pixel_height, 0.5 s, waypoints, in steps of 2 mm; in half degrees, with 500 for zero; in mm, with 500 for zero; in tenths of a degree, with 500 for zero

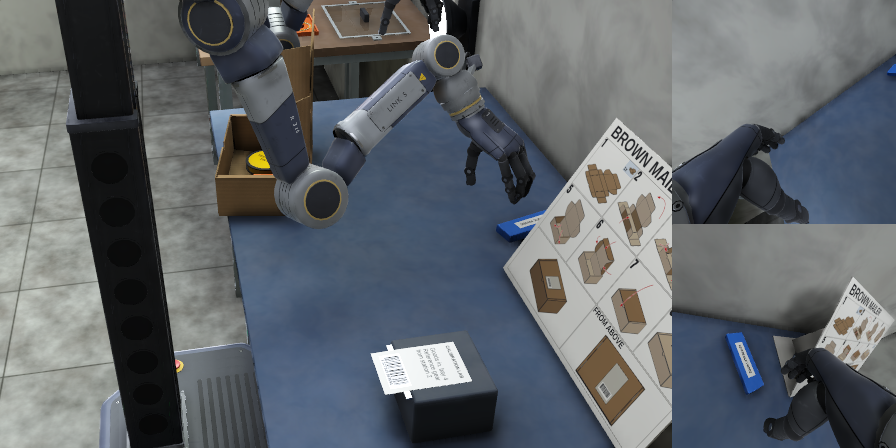R 269 708 1188, -1 100 -1, 88 0 -47, 67, tips 15 6 125, 21 88 126, 4 89 126, -12 89 122, -28 90 109. L 149 586 1604, 0 100 0, -98 0 -21, 94, tips 15 8 124, 21 -101 125, 4 -102 125, -12 -101 122, -28 -101 104. Base. Camera 1638, 0 55 83, 100 0 0

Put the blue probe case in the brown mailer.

R530191446500567500501t500500500i500500500r500500500l500500500 L408025526500500500501t500500500r500500500l500500500 B500500500
